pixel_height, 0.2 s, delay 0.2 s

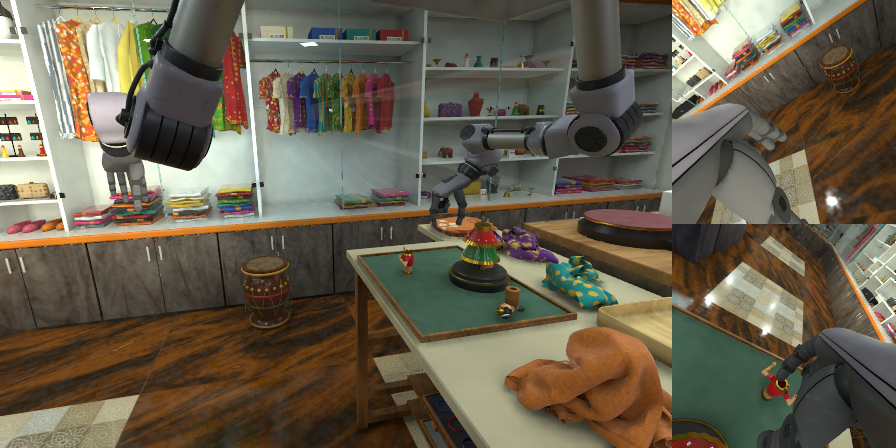R 310 259 970, 0 100 -1, -100 0 1, 36, tips 15 11 125, 24 81 126, 5 43 74, -11 41 65, -27 38 58. L -470 150 808, 0 100 0, 45 0 -90, 96, tips 15 12 123, 26 -105 124, 5 -106 125, -16 -106 122, -40 -102 103. Base. Camera 440, -1 26 97, 100 3 0

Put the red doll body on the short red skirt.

R416232136501525500501t500500500i500500500m500500500r500500500l500500501 L138201290500500500500 B500500500
